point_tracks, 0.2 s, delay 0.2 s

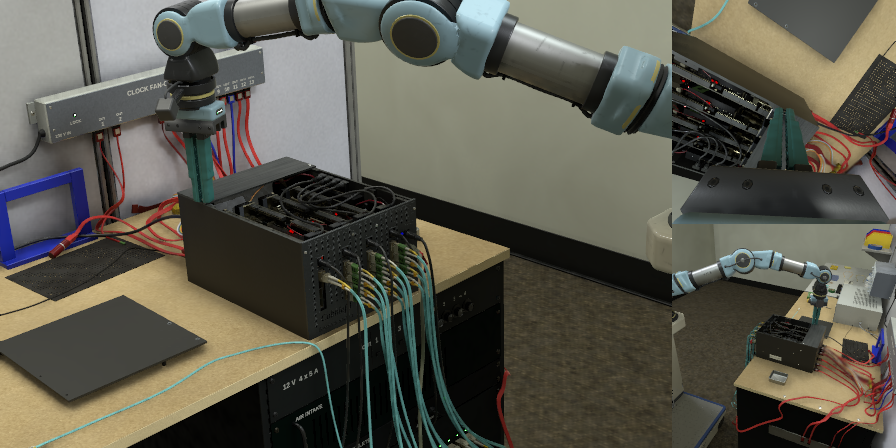R -194 -45 1639, 6 92 38, -91 -11 40, 4. Camera 720, -6 -93 -37
0: (193.7, 113.4, 1.594)
1: (209.4, 193.0, 1.634)
2: (195.3, 191.4, 1.644)

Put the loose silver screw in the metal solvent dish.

0: (193.8, 112.9, 1.593)
1: (208.8, 190.3, 1.643)
2: (196.5, 193.4, 1.633)
